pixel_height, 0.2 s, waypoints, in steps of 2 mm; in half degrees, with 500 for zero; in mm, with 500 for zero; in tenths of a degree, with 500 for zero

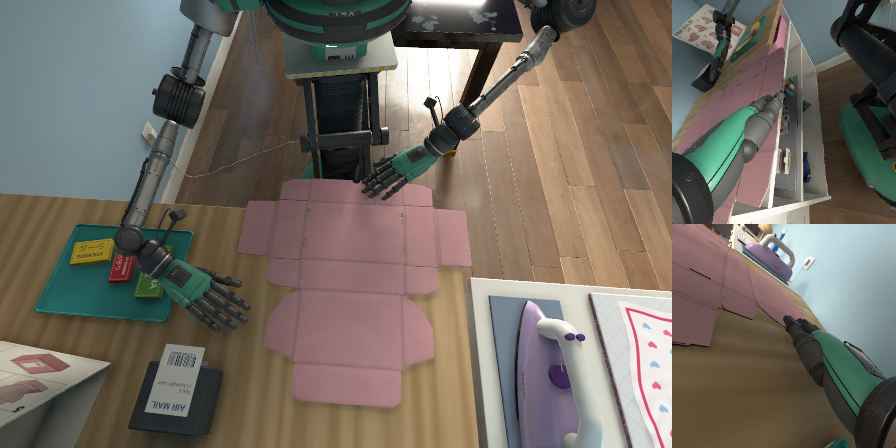R -274 758 220, 29 95 -16, 80 -33 -50, 29, tips 56 104 74, 27 144 96, 4 153 102, -18 145 97, -39 121 88. L 155 759 538, -5 100 0, 94 4 34, 30, tips 55 -104 75, 27 -144 97, 5 -153 102, -17 -145 98, -39 -120 88. Base. Camera 1551, -2 88 47, 100 2 0

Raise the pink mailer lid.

R227305382497495498499t500500500i500500500m500500500r500500501l499502497 L398184387500500500500i500500500m500501501r500500500l499498497 B500500500
